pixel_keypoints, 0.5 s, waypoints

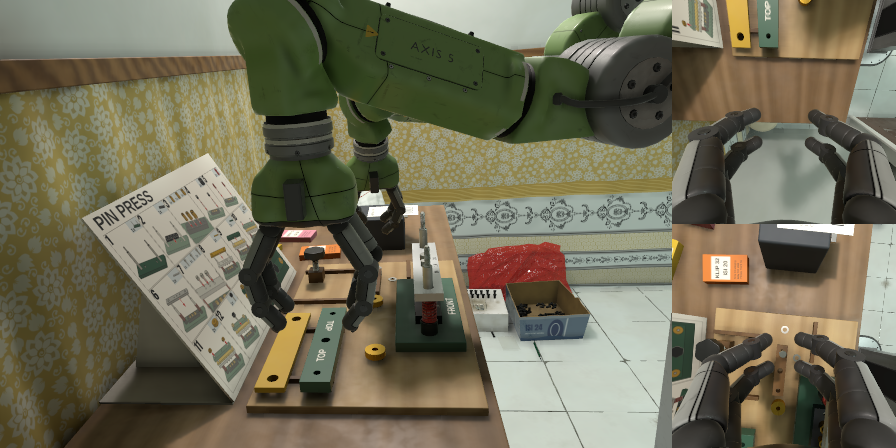R 73 -3 964, 8 78 61, 100 -8 -3, 24, tips 18 -20 147, 18 20 147, -18 20 146, -18 -20 146. L -19 80 489, 8 95 31, 99 -4 -14, 52, tips 18 34 147, 18 -34 147, -18 -34 146, -18 34 147. Base. Camera 420, -9 -95 -31

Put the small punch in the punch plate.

R536468525525544523551541523m500501500r500499500 L467442500520622499441624501t500501500i500500500m500500500r500500500 B500500500
